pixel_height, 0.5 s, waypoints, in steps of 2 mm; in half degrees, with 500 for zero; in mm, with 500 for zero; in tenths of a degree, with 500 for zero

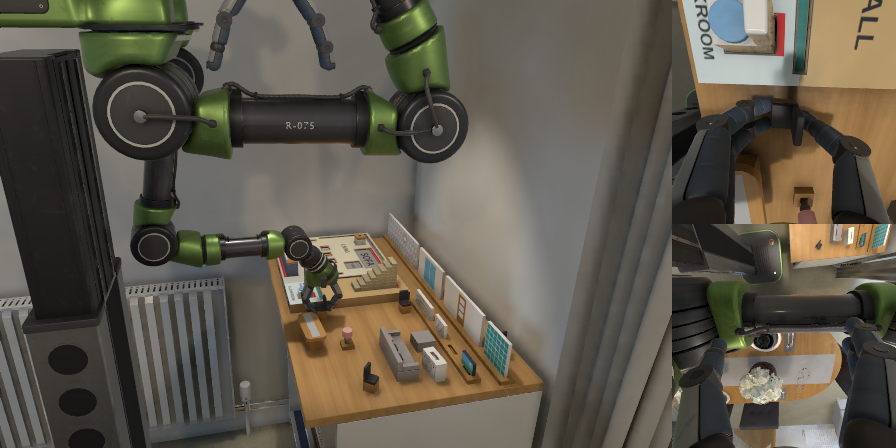R -83 46 695, 0 100 0, 97 0 22, 126, tips 0 -75 146, 12 74 147, -12 74 147. L -37 753 1242, -3 98 17, 99 0 17, 26, tips 0 22 146, 12 -21 147, -12 -21 147. Base. Camera 1636, 0 37 93, 100 -1 0

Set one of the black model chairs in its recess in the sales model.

R271057795 L320296458500500500483t500487495i500510497m500510497 B500500500
